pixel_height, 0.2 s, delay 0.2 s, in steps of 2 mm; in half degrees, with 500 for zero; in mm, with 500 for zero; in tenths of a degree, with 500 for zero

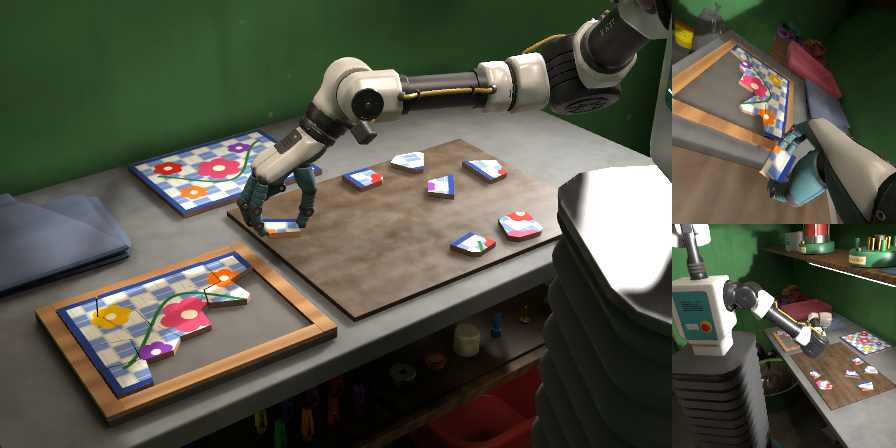R -87 682 1204, -6 100 -2, -94 -6 -34, 46, tips 15 15 124, 24 76 125, 6 77 125, -10 42 56, -22 42 51. Base. Camera 1599, 0 49 87, 100 1 0

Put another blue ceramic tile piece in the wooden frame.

R267235458499553505485t500509499i500496499m500495499r500500501l500500500 B500500500
